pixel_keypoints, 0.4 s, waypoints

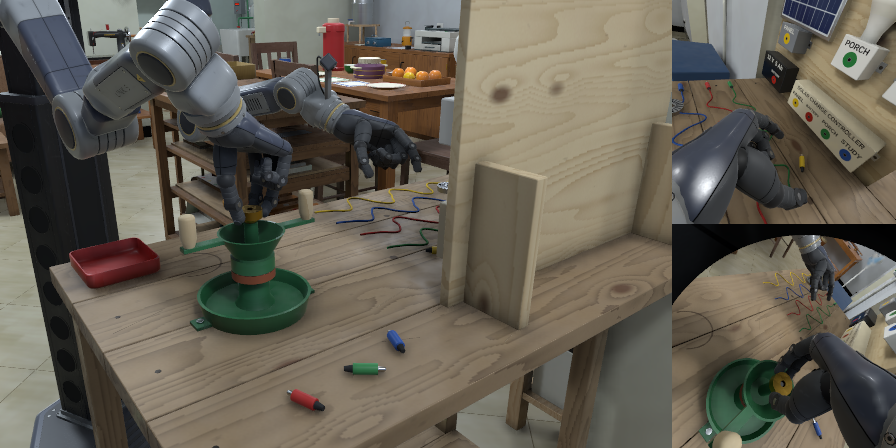R -111 -19 743, 1 94 35, 52 -30 80, 22, tips 16 28 124, 24 64 125, 6 65 124, -10 43 56, -22 42 51. L 96 -95 989, 28 83 -48, -94 13 -32, 50, tips 15 -2 125, 15 -92 125, 6 -43 75, -9 -40 66, -21 -39 60. Base. Camera 1209, 0 -93 -36

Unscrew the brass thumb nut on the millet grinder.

R407339499408484507416473494t501525491i499488496m500488495r500500500l500500500 L534338500538419501573413499t500500500i500500500m500501500r499500500l500501499 B500500500
